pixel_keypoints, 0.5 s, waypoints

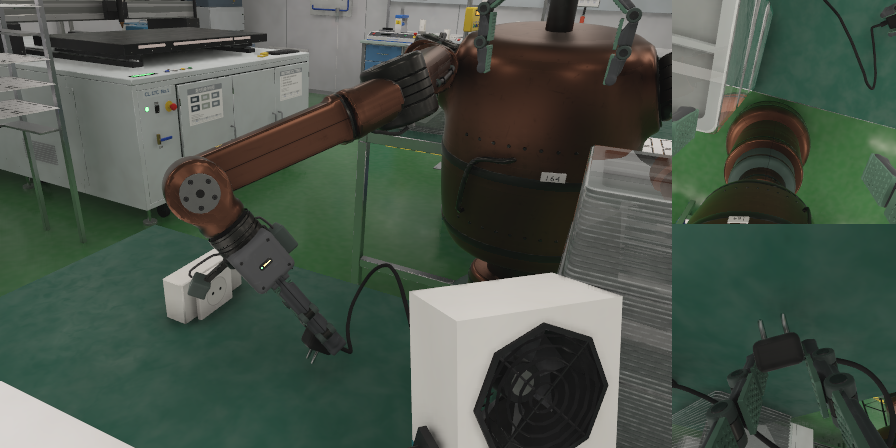R -17 152 717, 57 73 38, -40 -15 90, 35. L 262 -185 649, -3 91 41, -88 -22 41, 138. Camera 1269, 3 -91 -41

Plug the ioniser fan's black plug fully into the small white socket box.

R434514588455629589455621545 L725133500
